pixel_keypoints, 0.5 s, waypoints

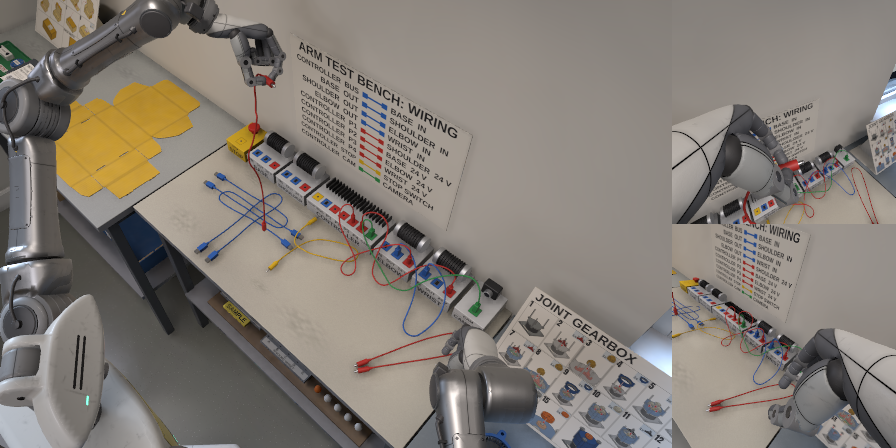R 203 253 985, -32 47 82, 37 -74 56, 12, tips 15 31 134, 17 71 135, 7 47 80, -11 43 71. L -131 -271 1010, 30 85 44, -81 47 -36, 0, tips 18 -41 122, 19 -62 123, 7 -49 68, -11 -46 60. Base. Camera 2058, 0 -61 -79

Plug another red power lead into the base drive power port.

R642673500605710502609691498t500500500i500500500m500500500r500499500 L408192500t504469483i507530478m500501501r500501501 B500500500
